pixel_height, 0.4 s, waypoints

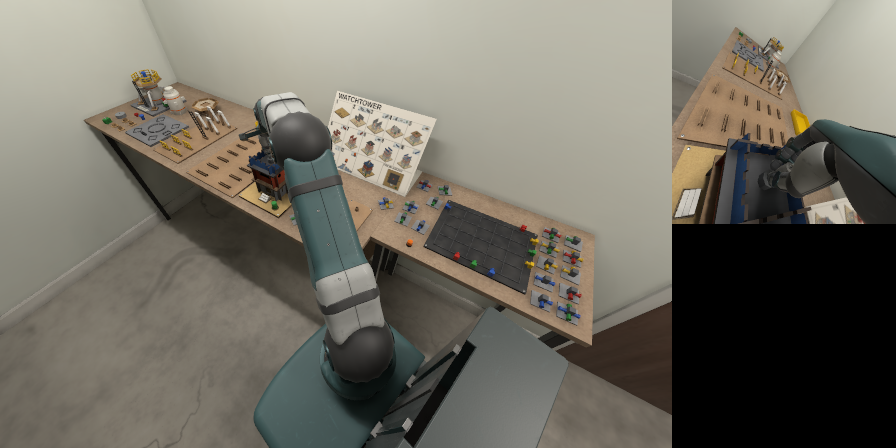R -240 552 797, -1 100 4, -38 -4 92, 4, tips 15 37 125, 24 53 125, 7 58 126. Base. Head -45 50. Camera 732, 0 77 64, 100 0 0

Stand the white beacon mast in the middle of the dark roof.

R268151179500500500512t500493500i501508500m499507500 B500500500
